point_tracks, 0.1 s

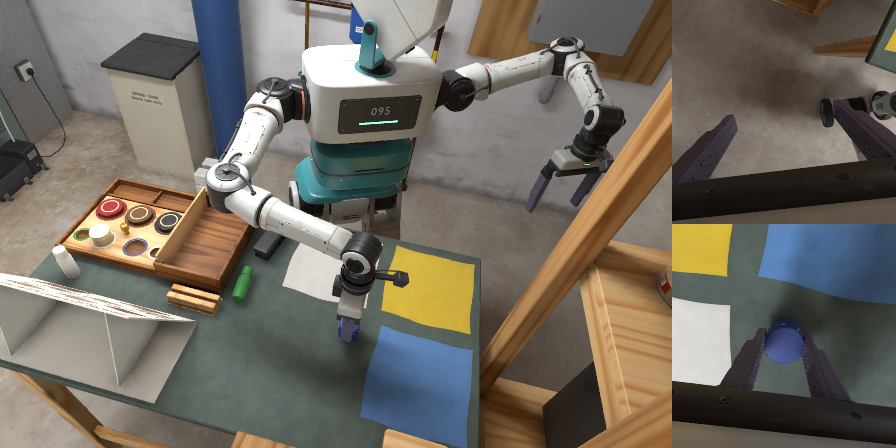R 30 229 965, -7 68 73, -23 70 -68, 47. L 577 -55 1132, -7 68 73, -97 12 -20, 128. Base. Camera 898, 7 -68 -73
0: (353.5, 294.6, 0.878)
1: (351.2, 312.0, 0.988)
2: (345.0, 337.2, 0.942)
10: (573.5, 167.3, 1.045)
11: (527.5, 205.5, 1.117)
12: (576.0, 199.5, 1.147)
base: (0.000, 0.000, 0.000)

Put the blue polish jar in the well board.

0: (354.0, 286.0, 0.859)
1: (351.4, 305.7, 0.967)
2: (345.5, 329.2, 0.925)
10: (573.5, 167.2, 1.045)
11: (527.5, 205.4, 1.117)
12: (575.9, 199.4, 1.147)
